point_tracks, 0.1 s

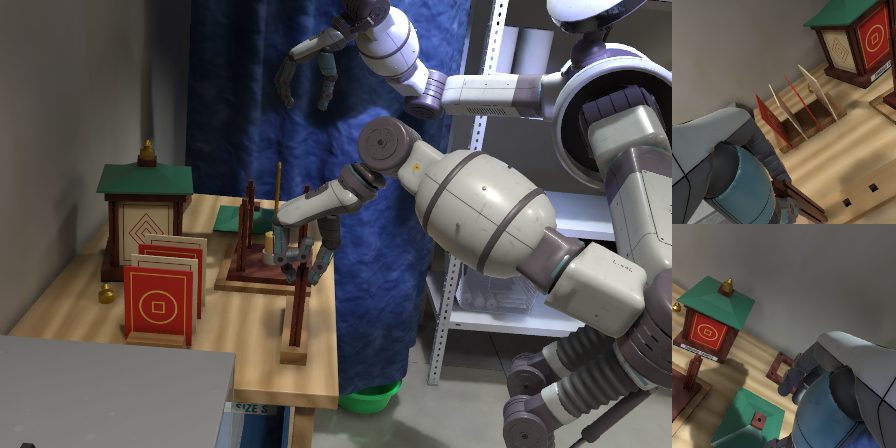R -69 -284 1513, -9 93 36, -100 -8 -5, 55, tips 21 20 153, 30 96 155, 6 96 155. L -55 79 1056, -9 93 35, 100 8 6, 3, tips 21 -40 153, 25 -73 155, 9 -54 87. Base. Camera 1410, 10 -93 -35
0: (309.3, 45.7, 1.470)
1: (321.3, 100.8, 1.515)
2: (288.8, 97.8, 1.511)
3: (0.021, 0.020, 0.153)
4: (0.030, 0.096, 0.155)
5: (0.006, 0.096, 0.155)
10: (306.5, 201.7, 1.013)
11: (307.7, 272.7, 1.057)
12: (293.3, 271.6, 1.055)
13: (0.021, -0.040, 0.153)
14: (0.025, -0.073, 0.155)
15: (0.009, -0.054, 0.087)
base: (0.000, 0.000, 0.000)

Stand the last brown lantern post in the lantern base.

0: (309.4, 45.7, 1.470)
1: (321.4, 100.8, 1.515)
2: (288.8, 97.8, 1.511)
3: (0.022, 0.021, 0.153)
10: (306.5, 201.6, 1.013)
11: (306.8, 272.6, 1.056)
12: (294.3, 271.6, 1.055)
13: (0.022, -0.048, 0.150)
14: (0.026, -0.065, 0.152)
15: (0.009, -0.054, 0.083)
